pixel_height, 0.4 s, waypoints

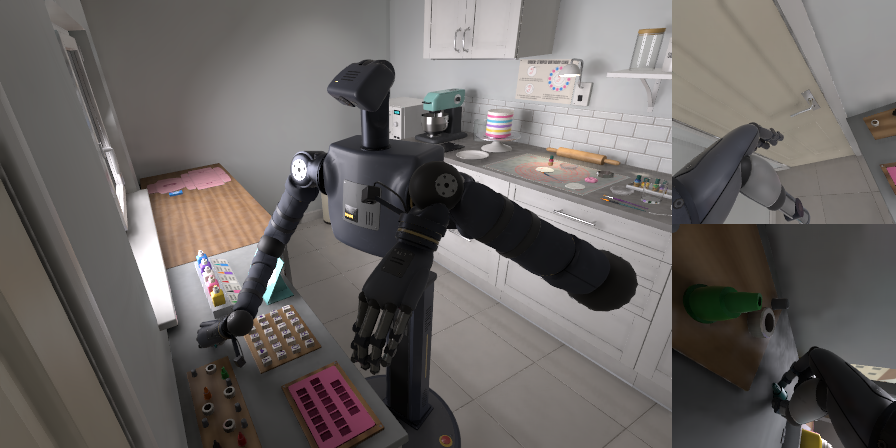R -455 846 932, -18 71 68, -97 0 -25, 5, tips 15 31 124, 16 58 126, 6 44 68, -10 40 60, -21 39 54. L 44 386 424, 0 100 0, 67 0 74, 96, tips 15 12 123, 21 -106 124, 4 -106 125, -13 -107 122, -28 -104 102. Base. Camera 860, -3 44 90, 100 7 0

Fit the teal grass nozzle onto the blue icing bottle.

R213339022500500500495t501512497i502489496m500500497r500501497l500501498 L384332474 B500500500
